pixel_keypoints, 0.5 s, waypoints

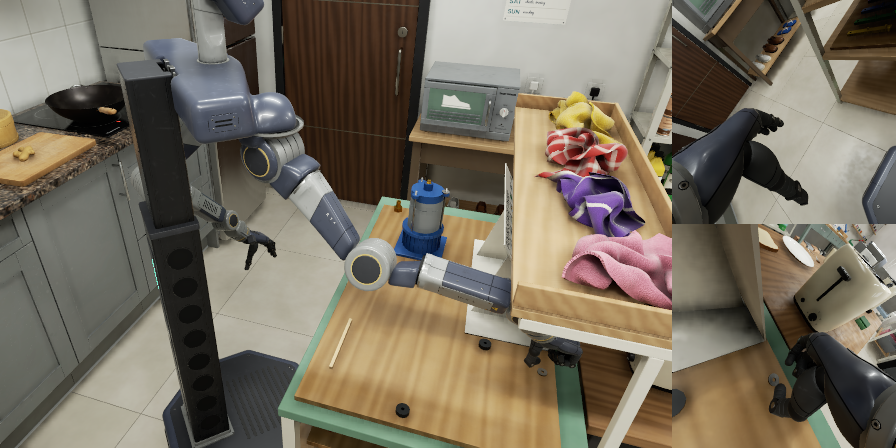R 451 300 1062, -3 84 54, 95 -14 27, 18, tips 17 24 107, 17 70 108, 6 44 74, -10 40 66, -22 39 59. L -269 129 1758, -2 85 53, -72 36 -60, 96, tips 15 12 123, 21 -106 124, 4 -106 125, -13 -107 122, -28 -104 102. Base. Camera 1655, 2 -85 -53

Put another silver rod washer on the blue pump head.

R718663516697726514712720514t500499501i500500500m500500500r500500500l500500500 L422510500411562500437543500 B500500500
